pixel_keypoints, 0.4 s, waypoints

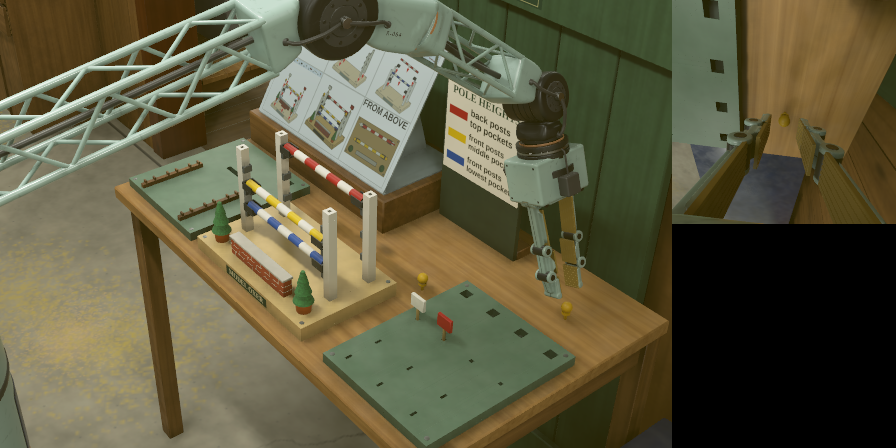R 406 99 1766, 21 93 30, 80 -34 49, 40. Camera 1938, -1 -83 -56

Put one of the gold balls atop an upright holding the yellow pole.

R718521507716622507738603507
